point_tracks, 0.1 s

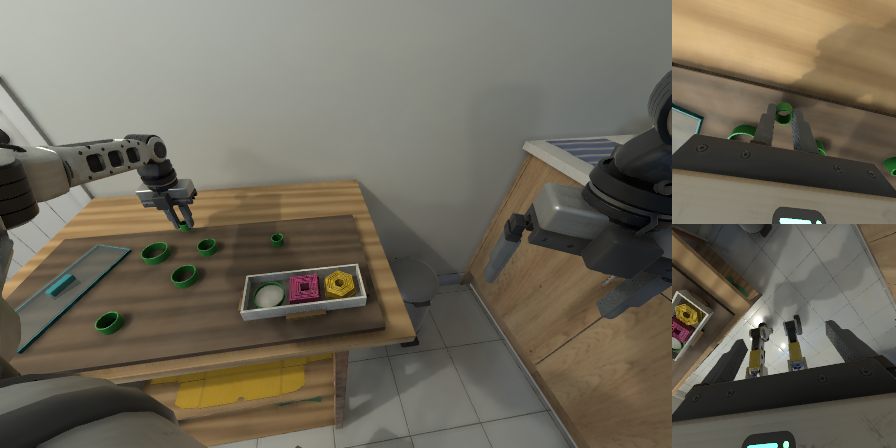R 253 76 296, 0 75 66, 92 26 -30, 110. L -412 -3 670, -1 76 65, 99 -9 11, 23. Base. Camera 1291, 0 -75 -66
0: (623.7, 206.1, 0.217)
1: (486.9, 269.0, 0.315)
2: (615.2, 306.1, 0.276)
10: (162.9, 183.7, 0.592)
11: (191.0, 221.2, 0.673)
12: (174.2, 222.5, 0.668)
base: (0.000, 0.000, 0.000)

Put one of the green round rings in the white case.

0: (624.0, 206.6, 0.217)
1: (487.0, 269.3, 0.315)
2: (615.3, 306.5, 0.276)
10: (162.2, 176.6, 0.561)
11: (190.8, 216.8, 0.642)
12: (175.2, 218.0, 0.637)
